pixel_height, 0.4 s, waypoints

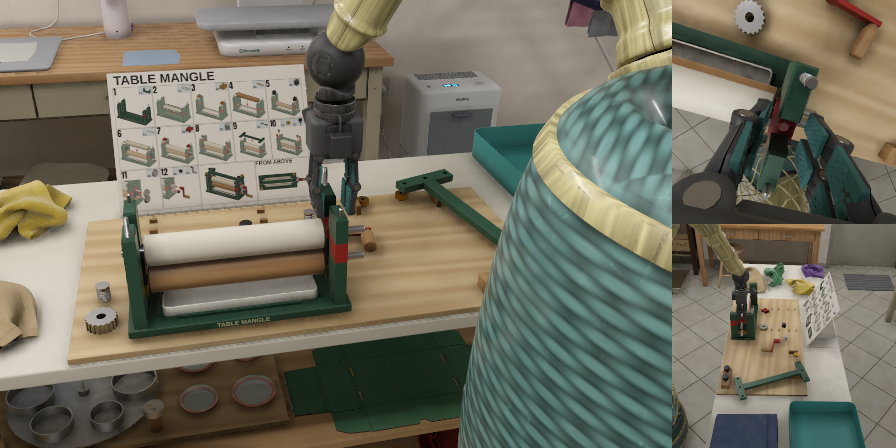R 5 515 1000, 0 100 -1, 97 0 24, 38. Base. Camera 706, 1 49 87, 100 -2 0

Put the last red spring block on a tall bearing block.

R313183225500472500500 B500500500
